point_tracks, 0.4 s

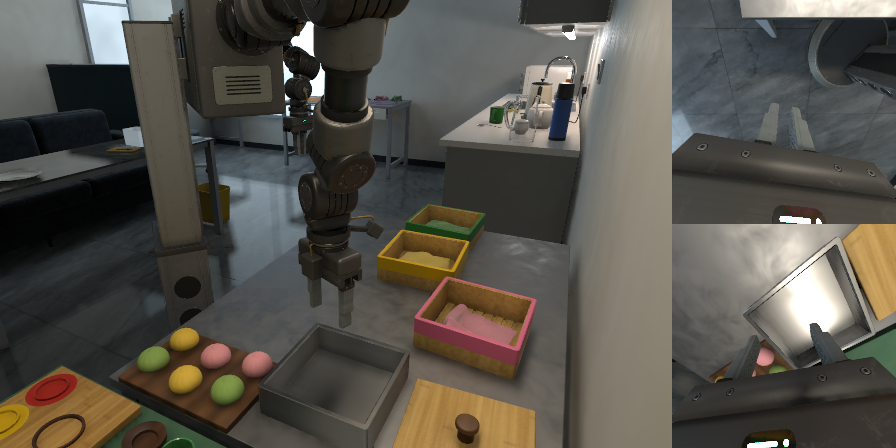R -10 146 733, 1 93 38, 63 29 -72, 70. L -125 -254 1498, 0 93 37, -65 28 -70, 16. Base. Camera 548, -1 -93 -38
0: (327.7, 244.6, 0.688)
1: (313.2, 297.5, 0.766)
2: (345.9, 319.9, 0.701)
10: (298.0, 115.2, 1.453)
11: (295.5, 151.2, 1.485)
12: (303.0, 149.4, 1.510)
base: (0.000, 0.000, 0.000)

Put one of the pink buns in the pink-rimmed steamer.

0: (273.6, 257.1, 0.692)
1: (259.4, 311.3, 0.761)
2: (298.6, 328.2, 0.714)
